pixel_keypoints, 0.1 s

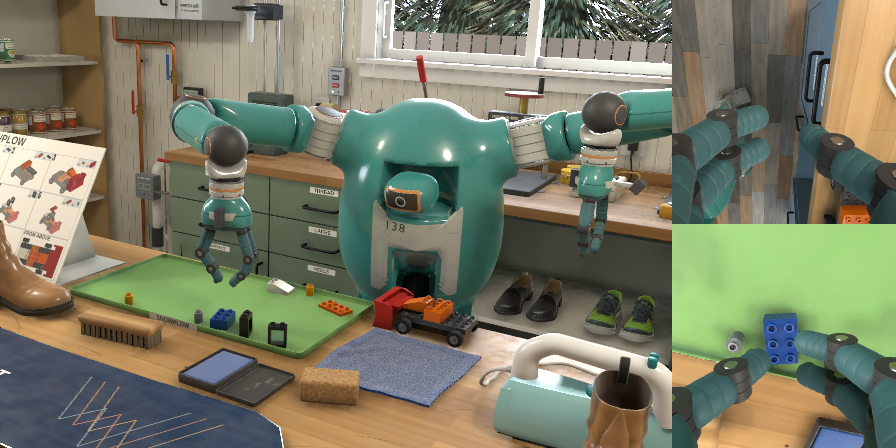R -195 92 1335, -3 96 26, 98 8 -18, 15, tips 0 -17 145, 12 15 146, -12 15 146. L 445 37 1324, -4 96 26, -50 21 -84, 18, tips 0 18 146, 12 -18 147, -12 -16 147. Base. Camera 541, 4 -96 -26

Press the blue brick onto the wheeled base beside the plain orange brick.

R389481500379576500401579500t500499500i500502500m500502500 L756431500745535498750526502t500500500i500500500m500500499
